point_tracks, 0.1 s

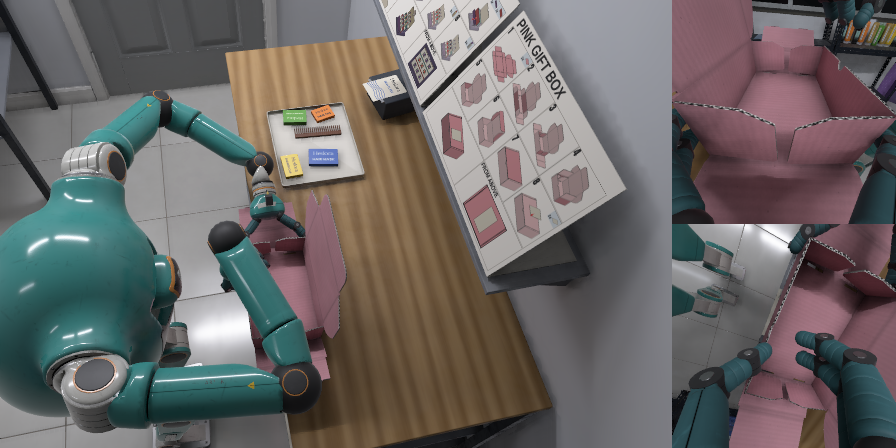R -200 126 1267, 2 41 91, 78 -58 24, 23, tips 0 -21 145, 12 19 147, -12 19 147. L -158 69 1413, 18 96 -22, -97 14 -18, 126, tips 0 93 134, 12 -94 134, -12 -90 136. Base. Camera 2120, 7 -51 -86
0: (237.5, 259.7, 1.157)
1: (239.4, 283.8, 1.261)
2: (254.9, 272.4, 1.272)
3: (0.000, -0.021, 0.145)
4: (0.012, 0.019, 0.147)
5: (-0.012, 0.019, 0.147)
10: (265.7, 205.3, 1.440)
11: (244.3, 254.6, 1.400)
12: (301.3, 245.8, 1.427)
13: (0.000, 0.093, 0.134)
14: (0.012, -0.094, 0.134)
15: (-0.012, -0.090, 0.136)
base: (0.000, 0.000, 0.000)

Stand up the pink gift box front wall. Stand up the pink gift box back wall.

0: (242.5, 289.6, 1.119)
1: (248.6, 307.7, 1.229)
2: (259.1, 290.7, 1.239)
3: (0.000, -0.022, 0.145)
4: (0.012, 0.020, 0.147)
5: (-0.012, 0.020, 0.146)
10: (265.9, 205.5, 1.439)
11: (244.2, 254.7, 1.400)
12: (301.3, 246.1, 1.426)
13: (0.000, 0.092, 0.134)
14: (0.012, -0.093, 0.134)
15: (-0.012, -0.089, 0.136)
